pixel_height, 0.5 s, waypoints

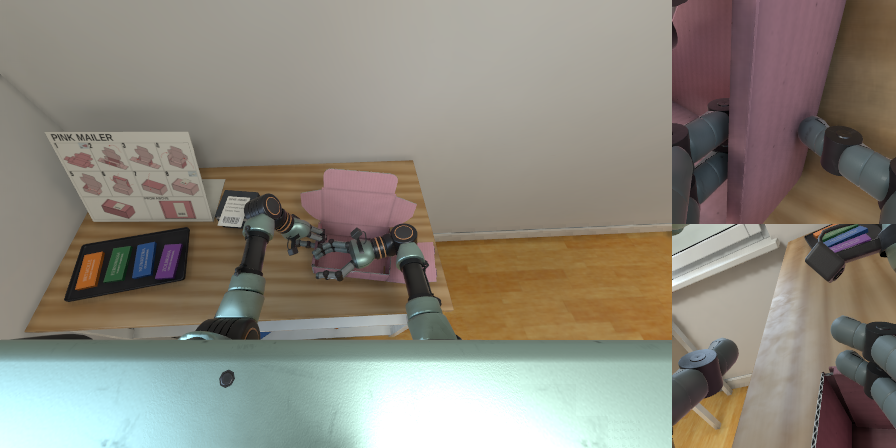R -43 649 252, -96 17 -22, -15 34 93, 57, tips 0 -36 146, 12 35 146, -12 40 147. L -57 732 352, 54 84 -1, -84 54 0, 12, tips 0 17 141, 12 -12 144, -12 -13 144. Base. Head 0 60. Camera 770, 0 86 50, 100 0 0

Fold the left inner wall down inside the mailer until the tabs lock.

R332261134504497500475t500513500i500488500m500484500 L312243038500500501498t500499500i500500500m500503499 B500500500
